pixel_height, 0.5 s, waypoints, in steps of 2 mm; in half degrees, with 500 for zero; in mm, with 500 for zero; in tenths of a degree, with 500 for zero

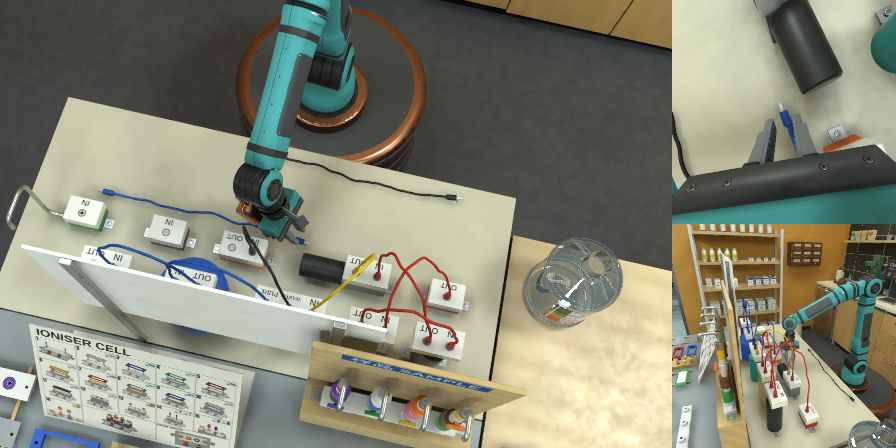R -5 1669 556, 36 91 -18, -43 0 -90, 23. Base. Camera 2494, 5 94 33, 100 -5 0

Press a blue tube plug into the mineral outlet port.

R296237398500505500500 B500500500
